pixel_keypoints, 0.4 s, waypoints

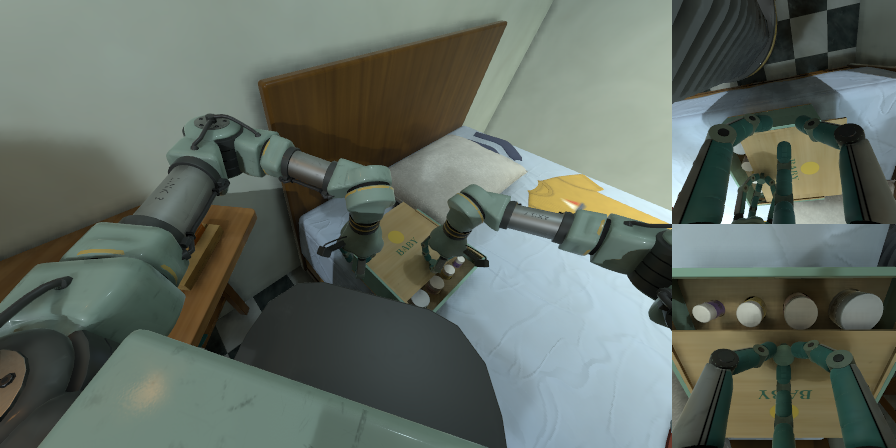R 291 113 665, 0 63 77, -99 12 -9, 19, tips 0 -18 146, 15 9 146, -15 8 147. L 55 95 557, 0 64 77, -85 -40 33, 30, tips 0 23 147, 20 -12 147, -20 -11 147. Base. Camera 1208, 0 -64 -77

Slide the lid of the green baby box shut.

R631541454616574459608575461t500505498i493496497m508496496 L525512501510548502531564499t500500500i500500500m500500500 B500500500
